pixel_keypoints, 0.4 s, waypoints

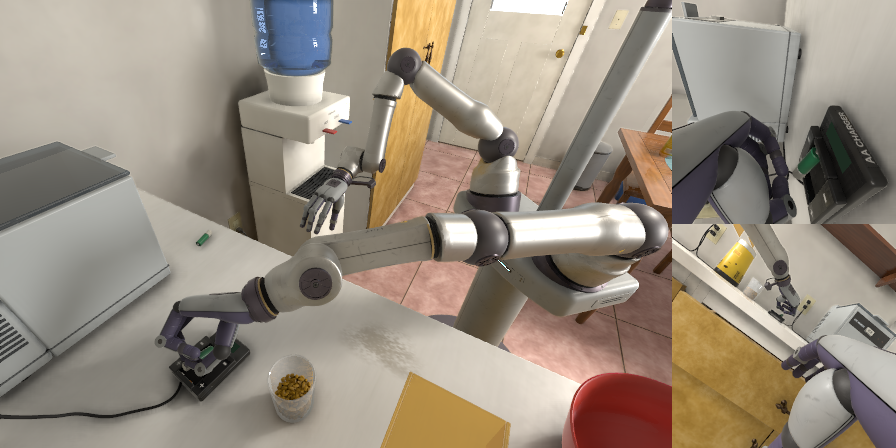R -37 9 932, -28 95 16, -40 3 -92, 106, tips 17 -12 136, 28 115 137, 6 116 138, -18 116 134. L -232 214 471, -47 88 -11, 87 44 -21, 0, tips 17 -41 113, 23 -56 114, 5 -36 99, -11 -31 88. Camera 700, 3 -79 -61

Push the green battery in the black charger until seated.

R498445500t500500500i500501500m500500500r500500500 L384610500348724501337713500t500496500i499501500m500500500r500500500
